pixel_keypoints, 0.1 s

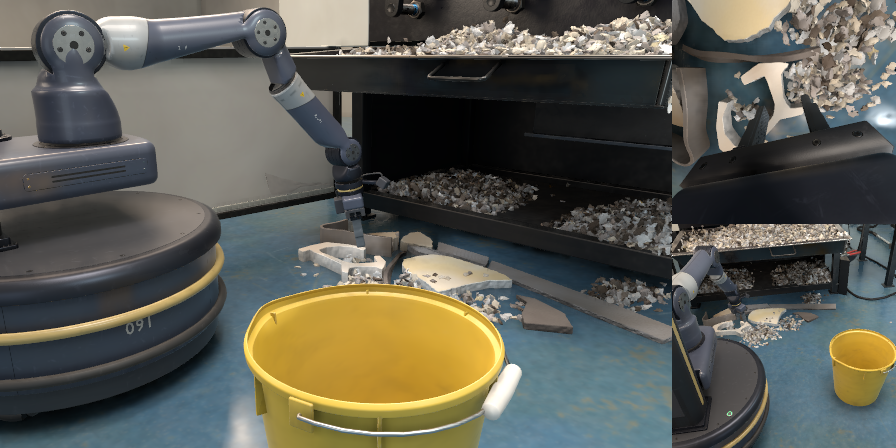R 59 36 1450, 18 93 31, 3 31 -95, 49. Camera 561, -1 -96 -29

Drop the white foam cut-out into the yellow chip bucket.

R516455509523515508525529508
